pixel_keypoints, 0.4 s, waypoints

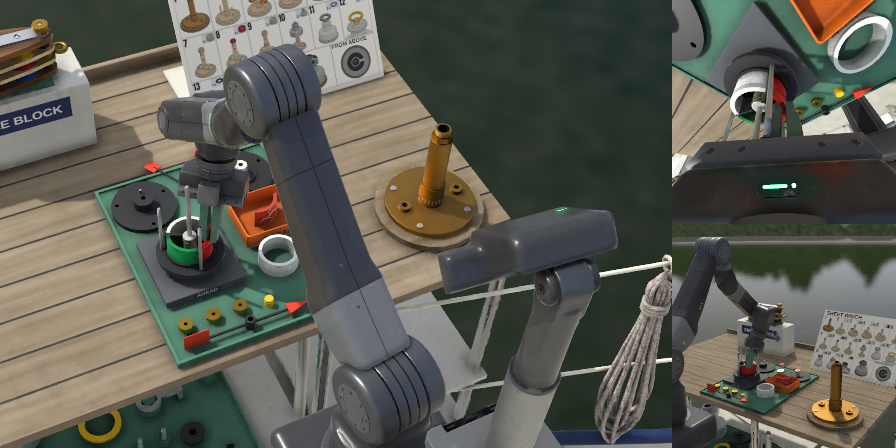R -216 16 1916, -13 86 49, 98 19 -8, 6. Base. Camera 1580, 6 -65 -76

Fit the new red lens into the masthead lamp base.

R379423502367513502379516502 B500500500
